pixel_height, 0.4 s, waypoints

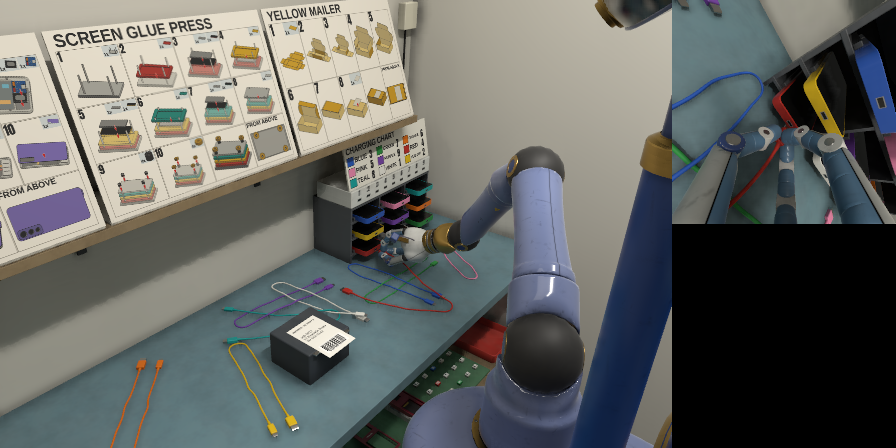R 129 720 1276, -67 48 57, 40 -41 82, 4, tips 0 -12 146, 4 2 142, -9 9 146. Base. Camera 759, 0 45 89, 100 0 0

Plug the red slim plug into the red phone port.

R383249041501501501496t500507497i499500500m507492496 B500500500
